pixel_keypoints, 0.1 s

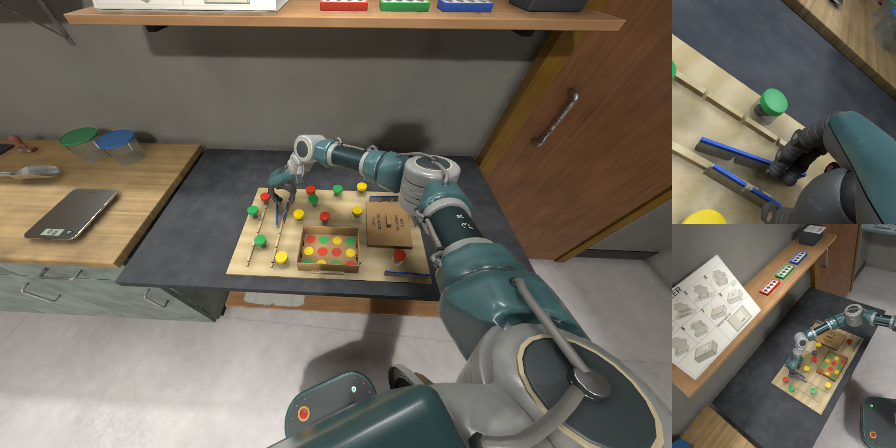R -171 -80 751, 0 61 79, -100 -8 6, 21, tips 15 29 125, 24 65 125, 6 65 125, -10 40 66, -22 39 60. Base. Head -21 52. Camera 608, 0 -61 -79

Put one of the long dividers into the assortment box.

R441421500453464501445463500t500504500i500497500m500497500r500500500l500500500 B500500500
